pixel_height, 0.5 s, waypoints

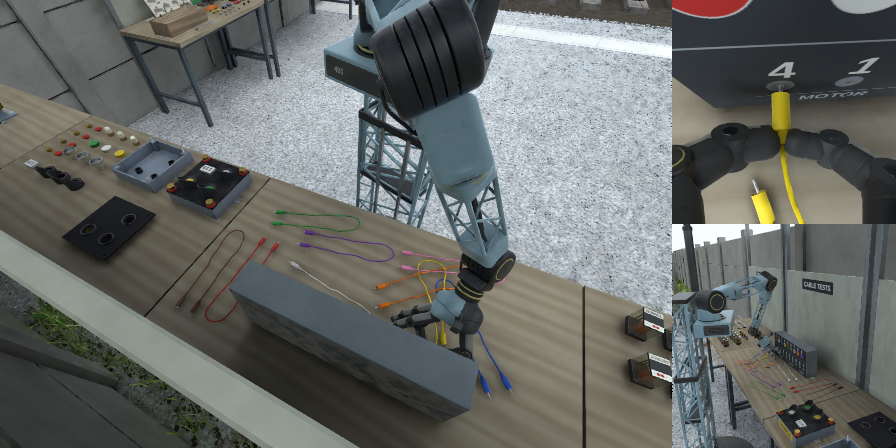R 220 803 223, -36 79 -49, -83 -3 56, 1, tips 0 -14 158, 30 118 162, 0 9 159, -30 118 162. Camera 855, -2 78 62, 100 3 0

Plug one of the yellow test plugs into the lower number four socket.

R431353051500501500499t500518488i500485510m500474481r500485510
